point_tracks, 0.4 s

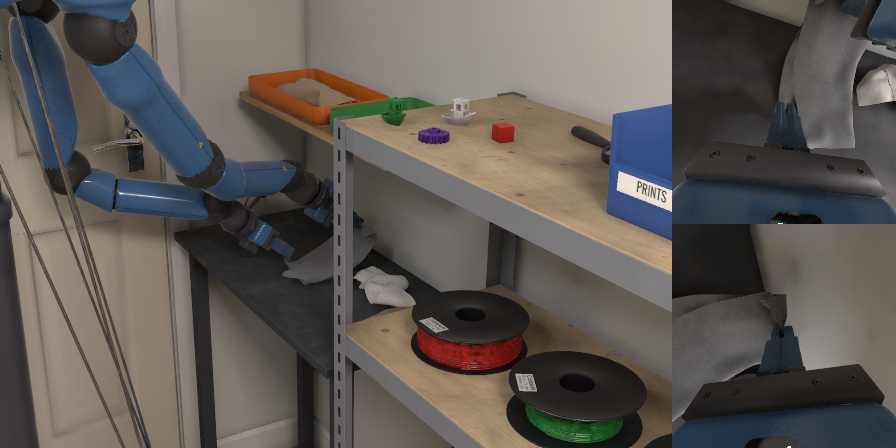R 45 -7 2217, 67 43 60, 53 -85 1, 4. L -114 62 2217, 66 46 59, 54 25 -80, 2. Base. Camera 899, 0 -93 -36
0: (318.7, 196.8, 2.145)
1: (351.4, 224.5, 2.217)
2: (357.0, 215.6, 2.217)
10: (248.9, 226.1, 2.146)
11: (288.2, 251.2, 2.208)
12: (283.5, 248.6, 2.226)
base: (0.000, 0.000, 0.000)

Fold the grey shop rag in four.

0: (318.7, 196.8, 2.145)
1: (351.7, 224.0, 2.217)
2: (356.8, 216.0, 2.217)
10: (244.2, 227.3, 2.141)
11: (283.8, 252.4, 2.203)
12: (278.8, 249.7, 2.221)
